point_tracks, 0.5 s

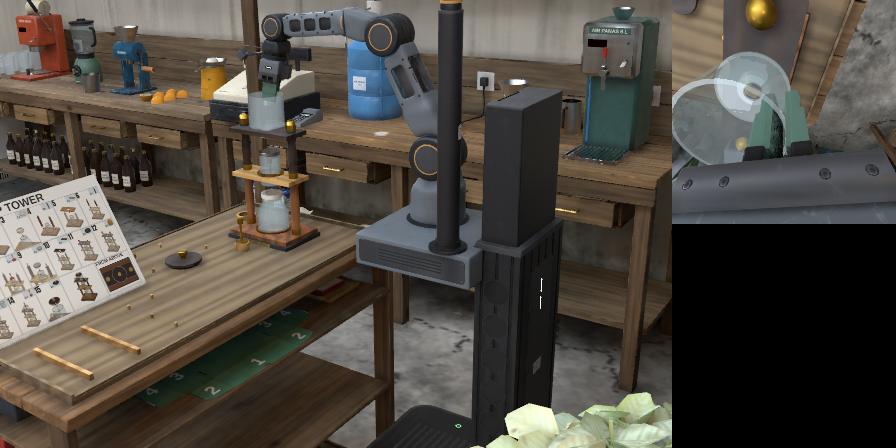R -180 -350 2212, -15 92 37, 24 -33 91, 7. Base. Camera 833, -4 -94 -34
0: (274.7, 51.4, 2.167)
1: (267.6, 95.9, 2.199)
2: (270.7, 94.1, 2.224)
base: (0.000, 0.000, 0.000)

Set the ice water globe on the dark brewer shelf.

0: (274.9, 55.1, 2.171)
1: (266.2, 100.4, 2.190)
2: (272.4, 96.7, 2.240)
